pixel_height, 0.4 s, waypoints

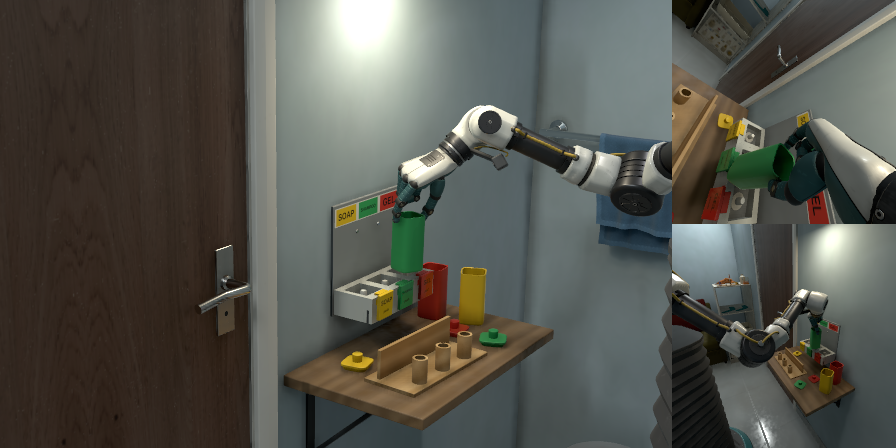R 148 499 1888, -29 94 18, -82 -14 -55, 31, tips 15 15 124, 15 77 126, 6 45 63, -10 42 56, -22 42 51. Base. Camera 753, 0 26 96, 100 -1 0

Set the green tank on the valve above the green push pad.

R386220245501466501485t500515498i501485498m500499501r500500500l500500500 B500500500
